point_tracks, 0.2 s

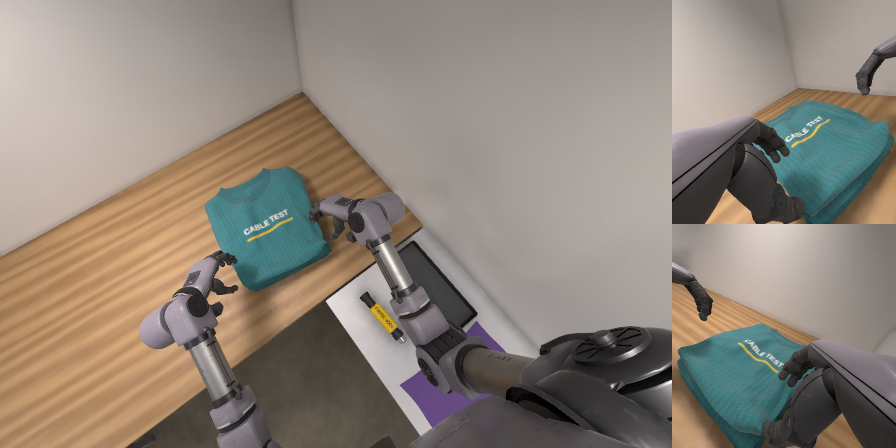R -34 10 821, -29 52 80, -72 -67 18, 55, tips 15 12 124, 24 82 125, 5 81 125, -14 82 122, -35 82 109. L -275 134 774, 31 20 93, 20 94 -27, 55, tips 15 -12 125, 24 -81 125, 5 -82 125, -14 -81 121, -35 -82 109. Base. Camera 1735, 0 -36 -93
0: (335.6, 201.6, 0.725)
1: (332.5, 235.5, 0.815)
2: (313.6, 217.5, 0.828)
3: (0.015, 0.012, 0.124)
4: (0.024, 0.082, 0.125)
5: (0.005, 0.081, 0.125)
6: (-0.014, 0.082, 0.122)
7: (-0.035, 0.082, 0.109)
10: (197.1, 271.3, 0.663)
11: (232.7, 287.6, 0.764)
12: (229.7, 259.8, 0.785)
13: (0.015, -0.012, 0.125)
14: (0.024, -0.081, 0.125)
15: (0.005, -0.082, 0.125)
16: (-0.014, -0.081, 0.121)
17: (-0.035, -0.082, 0.109)
base: (0.000, 0.000, 0.000)

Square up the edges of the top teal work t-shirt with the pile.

0: (334.8, 200.3, 0.725)
1: (331.8, 234.2, 0.815)
2: (312.9, 216.4, 0.828)
4: (0.023, 0.082, 0.125)
5: (0.005, 0.082, 0.125)
10: (196.1, 269.8, 0.662)
11: (231.8, 286.3, 0.763)
12: (228.9, 258.5, 0.784)
14: (0.023, -0.081, 0.125)
base: (0.034, 0.000, 0.001)
